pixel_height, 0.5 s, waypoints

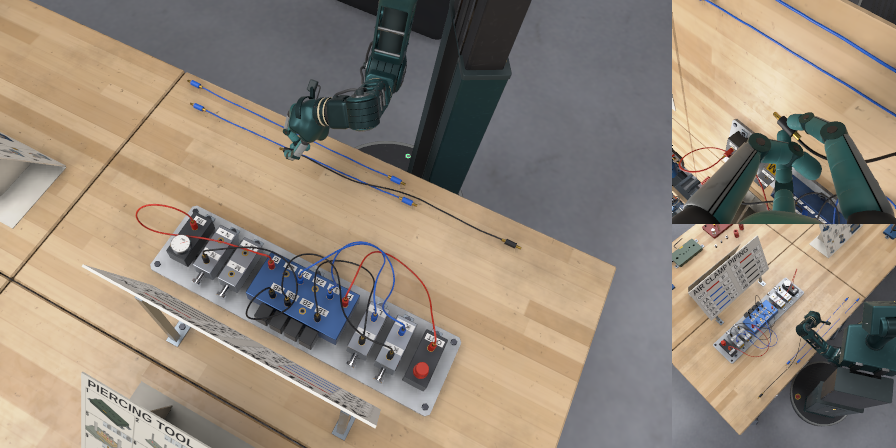R -80 1120 749, -43 90 0, 77 37 -51, 21, tips 0 29 106, 12 7 153, -12 7 153. Base. Camera 1233, 2 90 44, 100 -2 0

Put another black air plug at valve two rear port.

R285197160443499469486t500500499i485491491m515491491 B500500500
